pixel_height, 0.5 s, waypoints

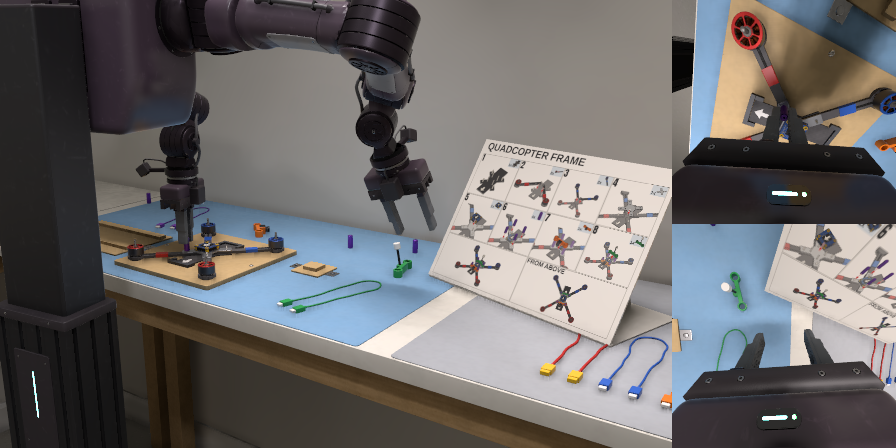R 145 362 1312, 36 92 15, 84 -25 -48, 57. L -325 440 1509, 0 100 0, 30 0 95, 11. Base. Camera 494, 0 26 96, 100 1 0

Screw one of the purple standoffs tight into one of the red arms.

R414224132 L185236054500561500490 B500500500
